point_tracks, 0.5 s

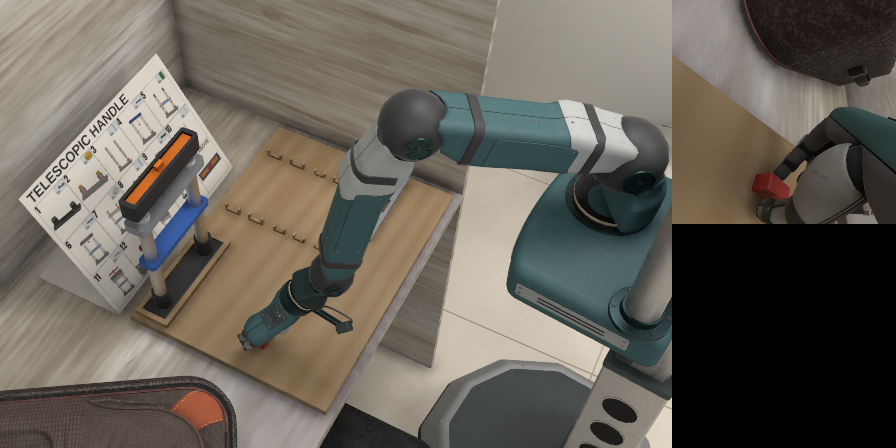R -139 208 1637, -22 31 93, -84 43 -34, 12, tips 15 28 125, 15 66 126, 7 43 74. Base. Camera 1456, 1 -62 -79
0: (268.4, 323.4, 1.526)
1: (266.1, 332.9, 1.643)
2: (251.0, 341.2, 1.632)
3: (0.015, 0.028, 0.125)
4: (0.015, 0.066, 0.126)
5: (0.007, 0.043, 0.074)
base: (0.000, 0.000, 0.000)

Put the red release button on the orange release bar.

0: (268.4, 323.3, 1.526)
1: (263.3, 334.5, 1.641)
2: (253.8, 339.7, 1.634)
3: (0.016, 0.035, 0.124)
4: (0.016, 0.056, 0.125)
